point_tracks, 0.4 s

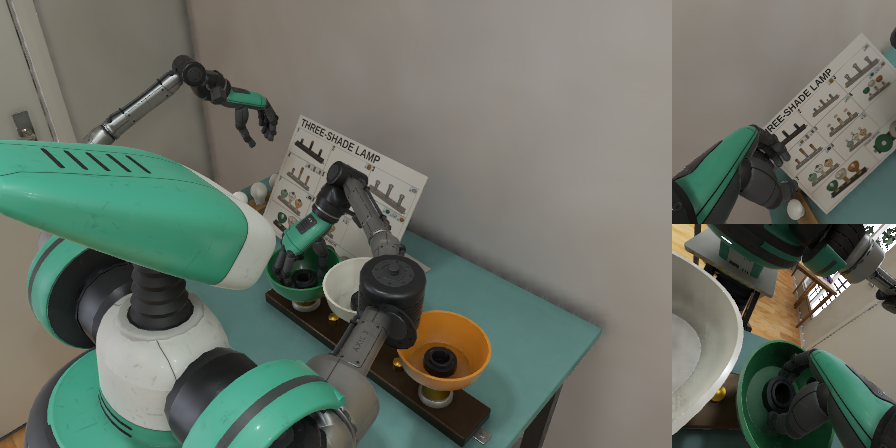R -63 108 1121, 2 83 56, -91 25 -33, 50, tips 15 15 125, 24 80 126, 6 80 125, -10 41 66, -22 39 60. L -171 -195 1250, 14 76 63, -85 41 -31, 27, tips 15 -25 125, 21 -68 125, 4 -67 125, -13 -68 122, -27 -71 109. Base. Camera 823, -1 -82 -57
0: (300.9, 227.9, 1.054)
1: (320.0, 271.4, 1.133)
2: (288.0, 281.1, 1.110)
3: (0.015, 0.015, 0.125)
4: (0.024, 0.080, 0.126)
5: (0.006, 0.080, 0.125)
6: (-0.010, 0.041, 0.066)
7: (-0.022, 0.039, 0.060)
10: (246.8, 88.5, 1.175)
11: (250.1, 140.9, 1.243)
12: (268.8, 133.3, 1.257)
13: (0.015, -0.025, 0.125)
14: (0.021, -0.068, 0.125)
15: (0.004, -0.067, 0.125)
16: (-0.013, -0.068, 0.122)
17: (-0.027, -0.071, 0.109)
base: (0.000, 0.000, 0.000)

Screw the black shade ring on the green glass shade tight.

0: (301.0, 228.0, 1.054)
1: (317.2, 274.8, 1.125)
2: (291.3, 277.4, 1.120)
3: (0.016, 0.035, 0.121)
4: (0.023, 0.065, 0.124)
5: (0.006, 0.068, 0.122)
6: (-0.010, 0.041, 0.061)
7: (-0.020, 0.040, 0.055)
13: (0.015, -0.025, 0.124)
14: (0.021, -0.069, 0.125)
16: (-0.013, -0.069, 0.122)
17: (-0.027, -0.070, 0.109)
